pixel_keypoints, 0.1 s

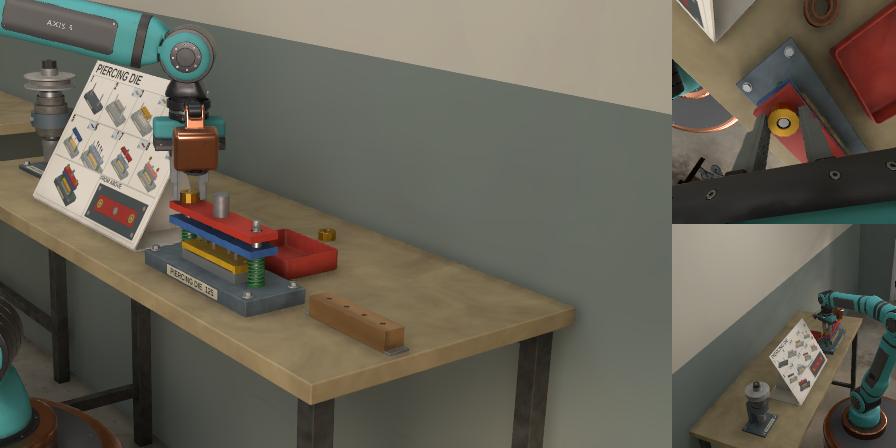R -237 -52 1813, -3 96 27, 97 -4 23, 31. Base. Camera 590, 3 -96 -28

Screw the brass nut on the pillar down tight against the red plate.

R352342500348449506358451496 B500500500
